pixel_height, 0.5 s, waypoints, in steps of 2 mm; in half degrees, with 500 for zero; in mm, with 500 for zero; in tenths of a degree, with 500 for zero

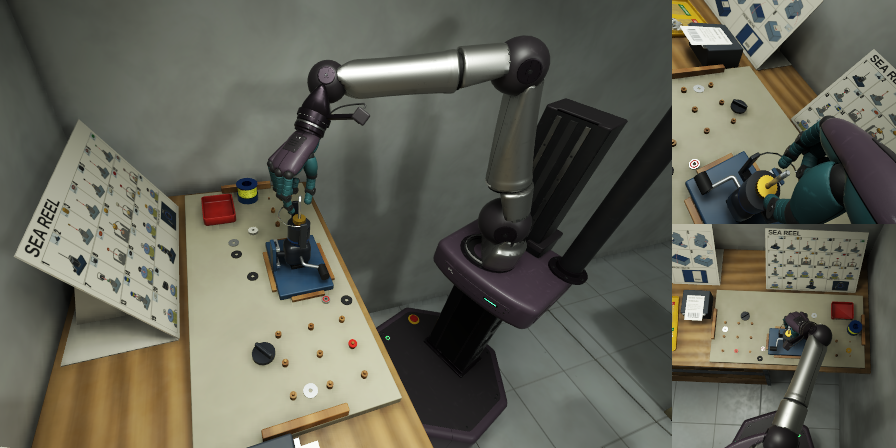R -35 422 560, 11 99 -9, -65 0 -76, 19, tips 15 23 124, 15 69 126, 7 44 74, -10 40 66, -21 39 60. Base. Camera 1484, 6 64 77, 100 -9 0

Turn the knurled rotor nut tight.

R298203530502463508497t500502500i499499500m500500501r500501500l500501500
